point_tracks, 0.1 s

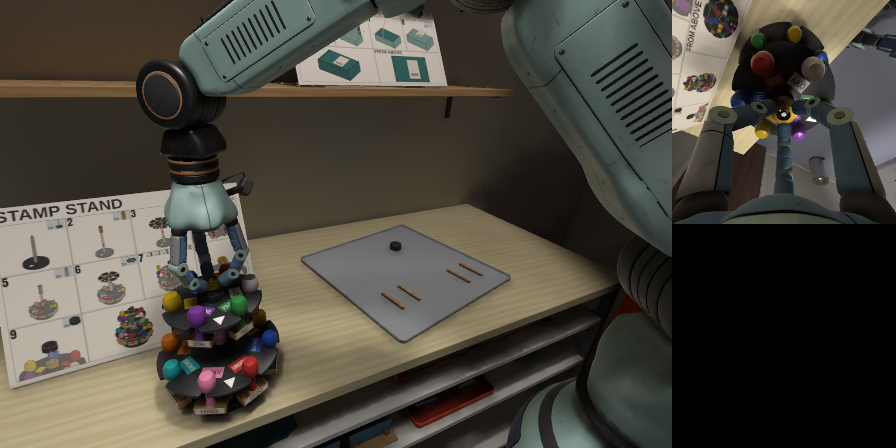R -185 77 497, -3 91 40, 54 35 -77, 22, tips 0 -20 146, 16 9 146, -16 9 146. Base. Camera 493, 3 -91 -41
0: (198.5, 198.7, 0.449)
1: (206.3, 268.9, 0.513)
2: (213.4, 282.2, 0.481)
3: (0.000, -0.020, 0.146)
4: (0.016, 0.009, 0.146)
5: (-0.016, 0.009, 0.146)
base: (0.000, 0.000, 0.000)

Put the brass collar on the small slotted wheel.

0: (199.5, 205.0, 0.452)
1: (208.3, 276.2, 0.511)
2: (212.8, 284.9, 0.491)
3: (0.000, -0.014, 0.144)
4: (0.006, 0.004, 0.142)
5: (-0.006, 0.003, 0.141)
